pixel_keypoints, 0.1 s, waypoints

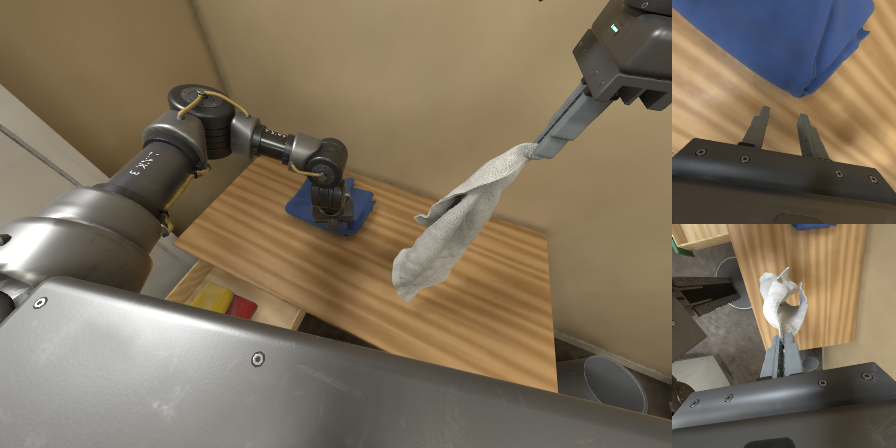R 257 -97 272, 0 56 83, 38 -77 52, 5. L 1 0 710, 8 35 93, 100 -2 -8, 39. Base. Head 12 56. Camera 1533, 0 -56 -83

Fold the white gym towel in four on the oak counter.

R833180498711386503710371495 L496471491510496491490498490 B500500499 E500499
